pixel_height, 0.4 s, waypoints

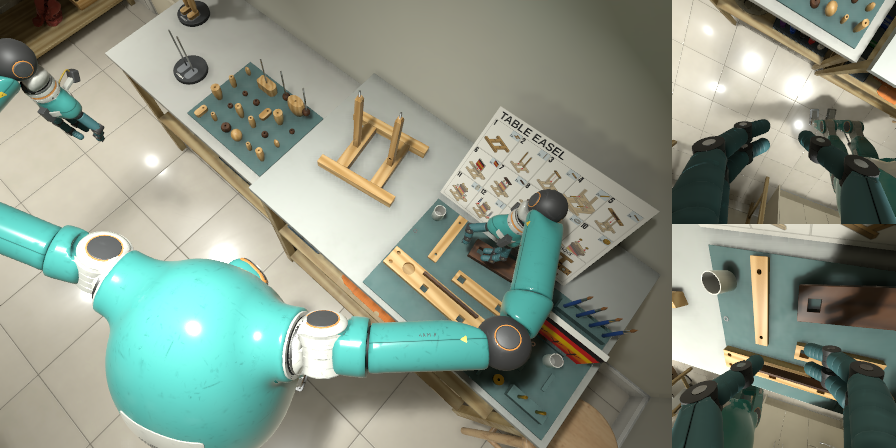R 339 983 311, -33 94 -6, 82 25 -51, 44, tips 0 -31 145, 12 30 147, -12 30 147. L -597 800 539, 0 100 0, 95 0 -32, 30, tips 0 25 146, 12 -23 147, -12 -23 147. Base. Camera 1102, -2 93 36, 100 2 0

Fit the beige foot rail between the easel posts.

R487270095524415484501t500500500i500500500m500500500 L088133301500500499499t500501500i500500500m500500500 B500500500
